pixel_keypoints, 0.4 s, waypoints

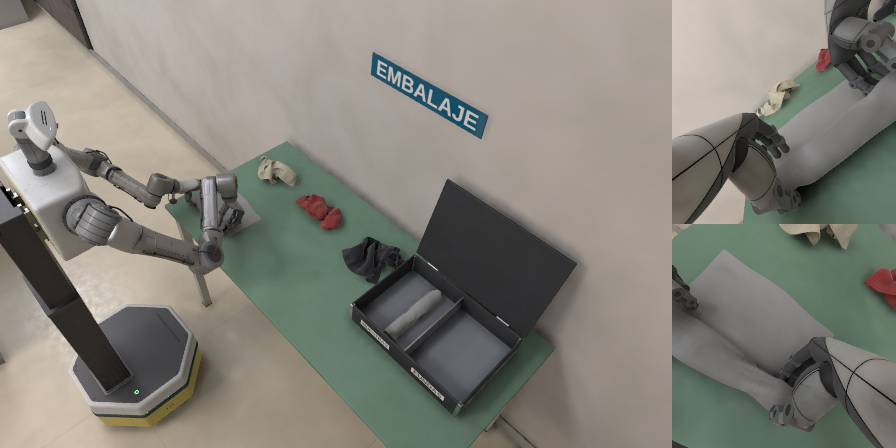R -475 -1 2093, -50 80 32, 61 6 79, 31, tips 14 24 135, 25 71 136, 6 73 136, -11 63 131. L -601 -106 2192, 15 54 82, -77 59 -25, 56, tips 13 -15 134, 25 -87 136, 7 -87 135, -12 -87 131. Base. Camera 1603, 2 -67 -75

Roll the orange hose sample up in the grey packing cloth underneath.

R401464500385498503392499497t503526493i498484495m500492497r500500500 L355439500359469501371457499t501496500i500504500m500503500r500503500 B500500500
